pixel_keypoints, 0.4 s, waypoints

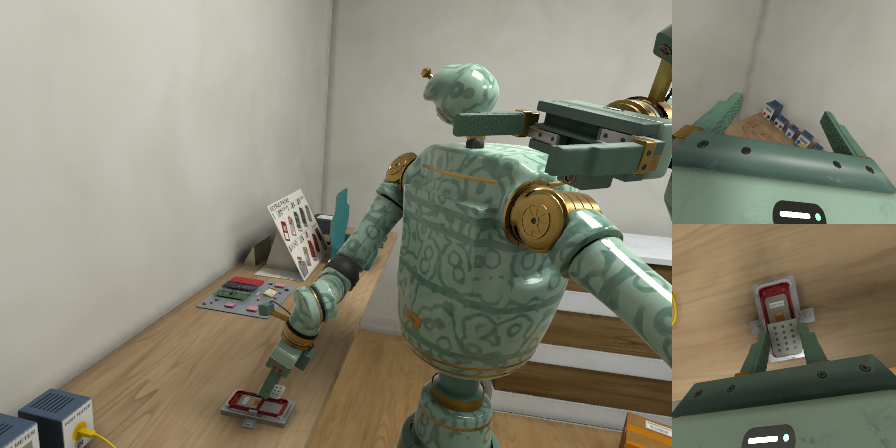R -133 325 918, -45 84 31, 24 -22 95, 40. L 143 -69 374, -94 9 -32, -33 -40 86, 110. Base. Camera 608, 6 -97 -24

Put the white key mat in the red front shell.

R459686500429765501439742495 L778367502626349502731405502 B500500500
